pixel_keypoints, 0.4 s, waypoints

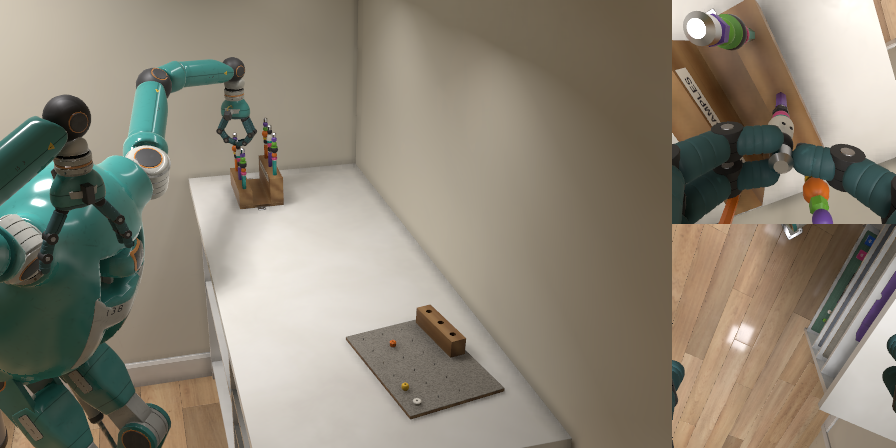R -422 46 1314, -1 90 43, 72 -29 63, 126, tips 0 -75 146, 12 74 147, -12 74 147. L -302 -243 2383, 1 90 43, -97 -10 22, 5, tips 0 13 130, 12 -9 131, -12 -10 131. Base. Camera 1772, 0 -90 -43

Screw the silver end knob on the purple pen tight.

R242441500211560500289519500 L399325500399380500403381500t500497497i500502498m500503498 B499501500
